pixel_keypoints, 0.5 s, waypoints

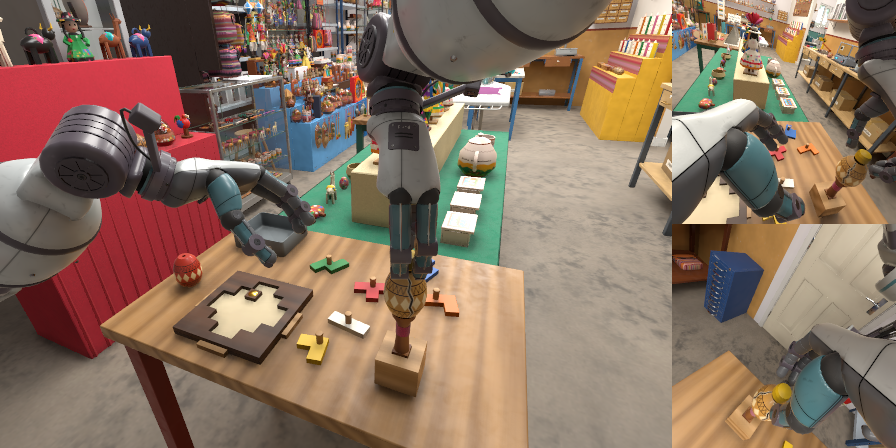R 92 36 455, 5 88 47, -14 47 -87, 40, tips 21 28 153, 34 88 154, 9 88 154. L -75 16 515, 68 73 9, -37 44 -82, 82, tips 21 -7 153, 33 -109 155, 9 -109 154. Base. Camera 470, -4 -89 -46

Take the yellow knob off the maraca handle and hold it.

R577405499593532463549548538t500500500i500500500m500500500 L389423501428543497463491504t500500500i500500500m500500500 B500500500
